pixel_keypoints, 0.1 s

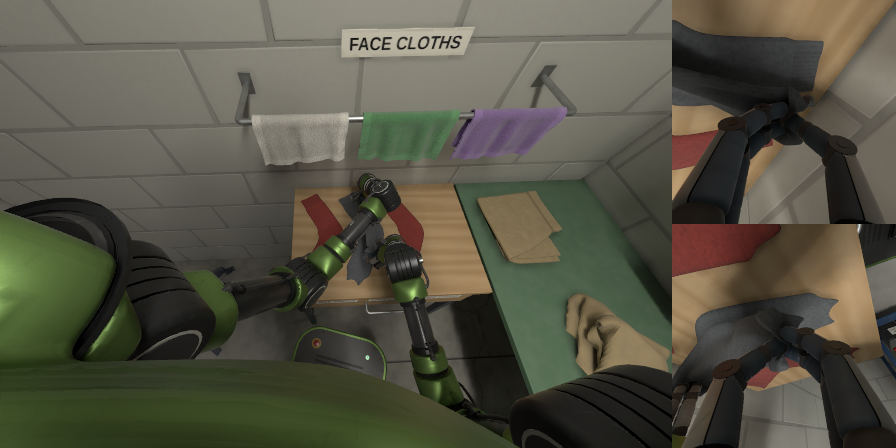R 128 109 797, -29 30 91, -50 77 -41, 0, tips 0 -7 145, 12 5 146, -12 5 146. L 110 -112 930, -1 14 99, -46 -88 12, 0, tips 0 9 145, 12 -4 146, -12 -3 146. Base. Head 14 60. Camera 1637, 0 -50 -87

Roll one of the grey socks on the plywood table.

R556536500539543500537551500t500525484i500480489m500480490 L533442500526451501529461499t500472484i500521488m500521488 B500499500
